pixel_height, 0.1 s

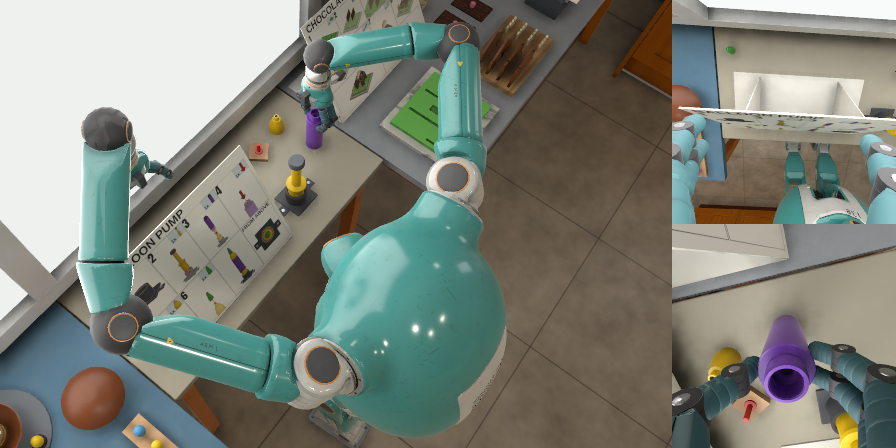R 32 1351 939, -1 100 1, 68 1 -73, 37, tips 0 -26 145, 12 28 146, -12 27 146. L -300 1090 557, 0 100 0, 60 0 80, 126, tips 0 75 145, 12 -74 147, -12 -74 147. Base. Camera 1466, 6 90 43, 100 -6 0

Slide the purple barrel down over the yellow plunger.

R314114125500500500485t500519493i500484495m500484496 L139199376 B500500500
